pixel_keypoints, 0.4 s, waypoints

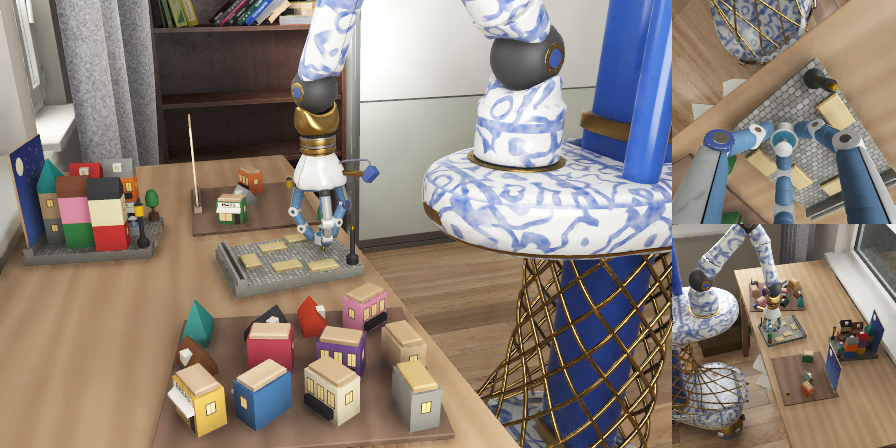R -22 17 1027, 5 92 38, -75 29 -60, 26, tips 0 -21 147, 18 11 146, -18 11 146. Base. Camera 447, -1 -93 -37

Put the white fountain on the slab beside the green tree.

R482425504493516499479525508t500505498i494496498m504498500 B500500500
